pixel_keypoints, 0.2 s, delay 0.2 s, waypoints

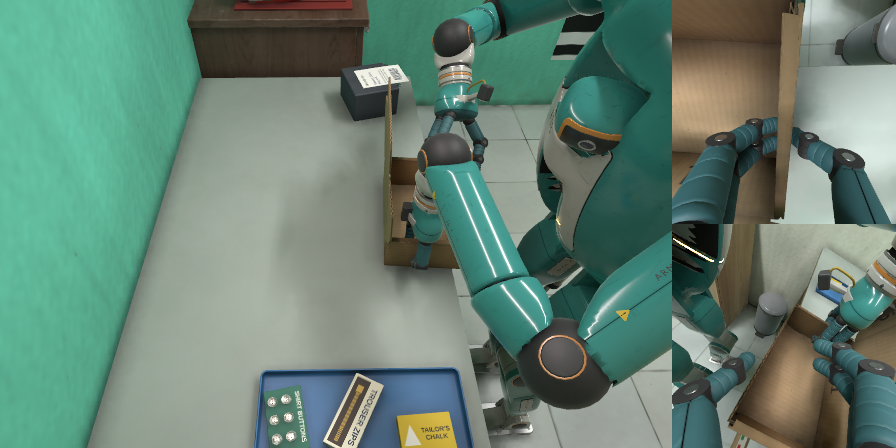R 226 -105 863, 5 100 -2, -85 3 -52, 64, tips 0 -41 145, 12 40 147, -12 40 147. L 142 57 840, -4 63 77, -6 77 -63, 5, tips 0 11 144, 12 -11 145, -12 -11 145. Base. Camera 1500, 0 -65 -76

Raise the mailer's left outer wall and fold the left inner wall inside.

R633346511653444463608429491t500500500i500501500m500500500 L591482501578554503578541499t500494498i500506498m500504497 B500500500
